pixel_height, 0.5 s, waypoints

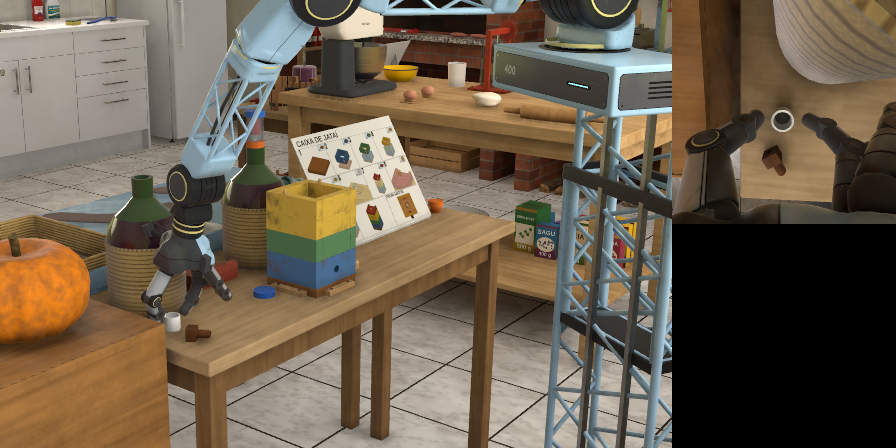R -314 713 1818, -22 96 16, 59 0 81, 50, tips 0 -38 176, 30 125 157, 0 35 178, -30 123 159. Base. Camera 752, 0 28 96, 100 -1 0

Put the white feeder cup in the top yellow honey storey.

R171310039500500500482t500510500i500501499m500491500r500503498 B500500500
